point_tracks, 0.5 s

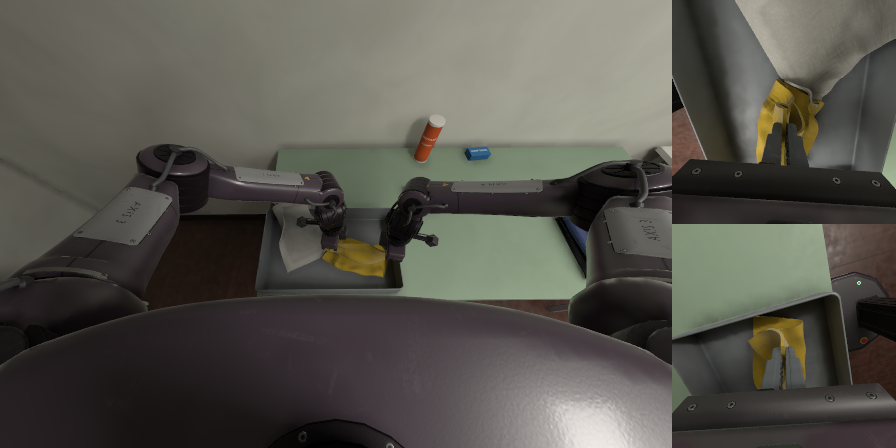R 175 92 727, 3 47 88, -18 87 -45, 4. L -8 66 769, 4 47 88, 17 -87 46, 5. Base. Head 0 62. Camera 851, 0 -47 -88
0: (396.5, 236.0, 0.621)
1: (389.0, 248.0, 0.733)
2: (388.5, 254.8, 0.722)
10: (330.7, 226.5, 0.663)
11: (333.3, 239.0, 0.775)
12: (332.0, 245.8, 0.763)
base: (0.000, 0.000, 0.000)
head: (0.001, 1.082)

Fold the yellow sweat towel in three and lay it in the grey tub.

0: (397.6, 234.4, 0.617)
1: (389.9, 246.6, 0.728)
2: (389.4, 254.1, 0.716)
10: (330.5, 224.6, 0.653)
11: (332.9, 238.3, 0.764)
12: (331.9, 243.7, 0.755)
